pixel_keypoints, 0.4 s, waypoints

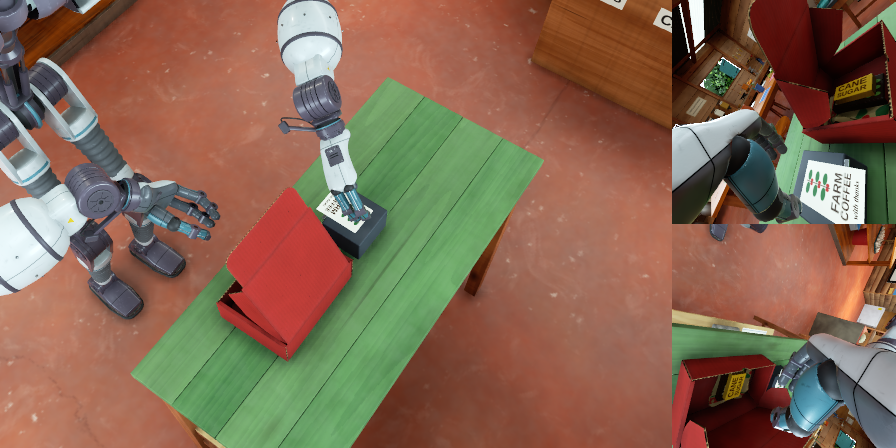R -273 3 1504, 83 50 24, 7 -53 85, 36, tips 22 30 153, 30 86 155, 6 86 154. L 44 -56 1655, 39 53 76, -15 -77 61, 70, tips 21 -13 153, 30 -103 154, 6 -104 155. Base. Camera 1565, 0 -49 -87

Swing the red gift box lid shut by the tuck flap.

R330440484385484492380474498t500500500 L525443482517463487534504498t500500500i500500500 B500500500
